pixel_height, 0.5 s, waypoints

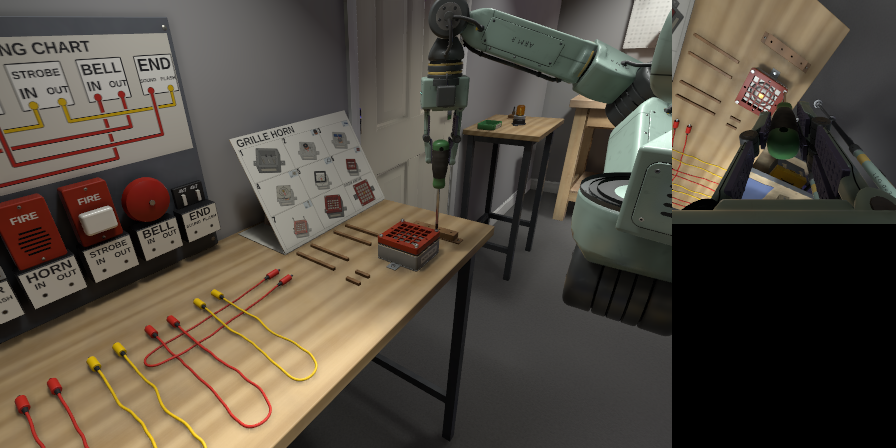R 201 214 748, 0 100 0, 99 0 -15, 31. Base. Camera 449, -3 44 90, 100 6 0

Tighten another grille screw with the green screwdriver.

R439153235500367500491 B500500500
